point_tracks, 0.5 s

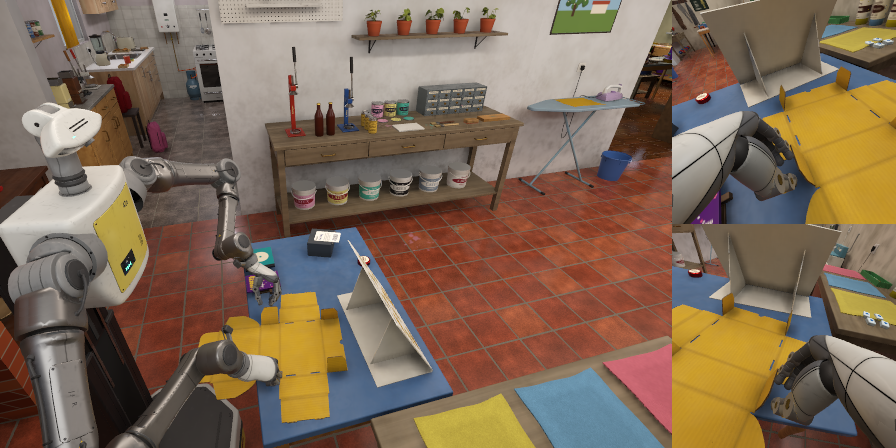R -216 441 1092, -18 59 79, 98 9 15, 19, tips 16 33 134, 25 67 135, 6 69 135, -11 69 131. L -255 281 1343, -8 98 18, -97 -4 -23, 20, tips 16 -32 134, 26 -68 135, 6 -69 135, -11 -69 131. Base. Camera 1821, 0 -84 -54
0: (262.5, 360.8, 0.997)
1: (254.9, 372.4, 1.089)
2: (268.4, 372.8, 1.095)
3: (0.016, 0.033, 0.134)
4: (0.025, 0.067, 0.135)
5: (0.006, 0.069, 0.135)
6: (-0.011, 0.069, 0.131)
10: (266.4, 268.6, 1.322)
11: (259.2, 300.4, 1.339)
12: (270.4, 300.2, 1.348)
13: (0.016, -0.032, 0.134)
14: (0.026, -0.068, 0.135)
15: (0.006, -0.069, 0.135)
16: (-0.011, -0.069, 0.131)
base: (0.000, 0.000, 0.000)

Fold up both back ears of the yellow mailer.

0: (265.6, 346.0, 1.039)
1: (254.6, 366.4, 1.112)
2: (268.9, 365.3, 1.124)
3: (0.016, 0.032, 0.134)
4: (0.025, 0.074, 0.137)
10: (267.6, 277.4, 1.282)
11: (258.3, 306.3, 1.319)
12: (269.9, 307.6, 1.324)
13: (0.015, -0.033, 0.134)
14: (0.025, -0.071, 0.136)
